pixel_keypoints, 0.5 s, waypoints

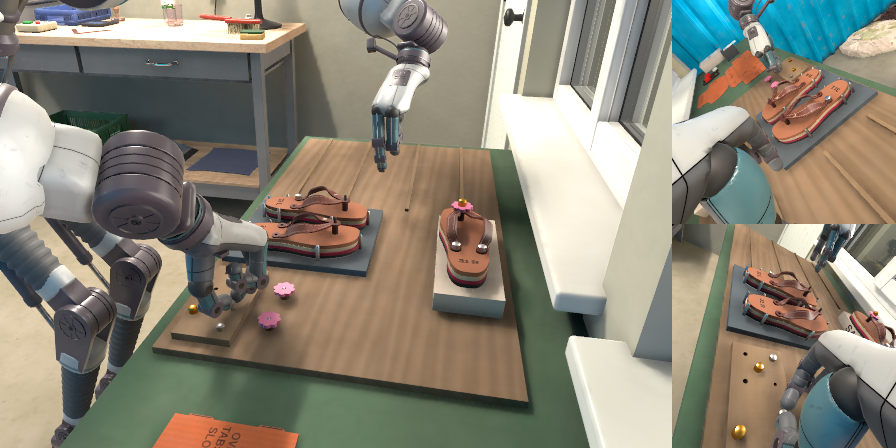R -137 110 716, -1 88 47, 63 -36 69, 0, tips 24 45 133, 27 69 136, 9 54 81. L 103 -137 1035, 0 89 46, 35 -43 83, 47, tips 21 -12 154, 21 -104 155, 9 -54 93. Base. Camera 464, 0 -88 -47

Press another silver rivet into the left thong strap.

R403423522404549519413539521t501506498i501495497m500501498 L554303500556385502546403497t500500500i500501500m500500499 B501500500
